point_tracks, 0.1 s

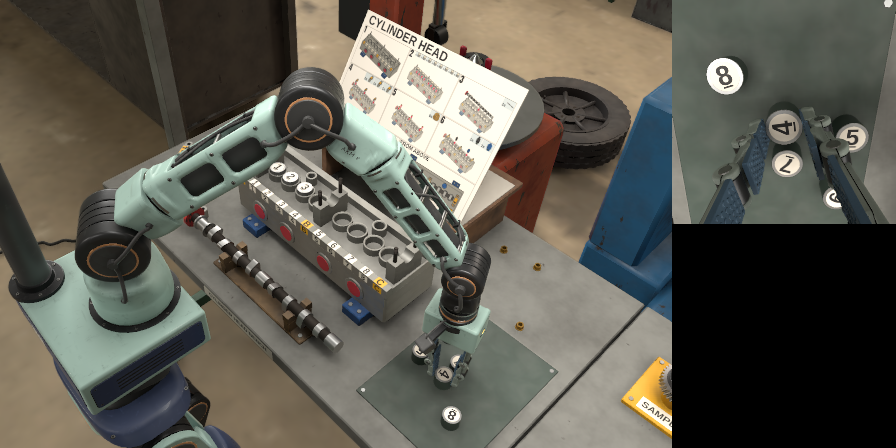R 202 269 1216, 0 70 71, -86 -36 36, 34. Base. Camera 1120, 0 -70 -71
0: (452.5, 330.9, 1.130)
1: (458.0, 375.4, 1.206)
2: (431.1, 362.5, 1.226)
base: (0.000, 0.000, 0.000)

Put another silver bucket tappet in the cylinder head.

0: (450.0, 311.6, 1.114)
1: (447.1, 354.2, 1.196)
2: (436.6, 349.8, 1.202)
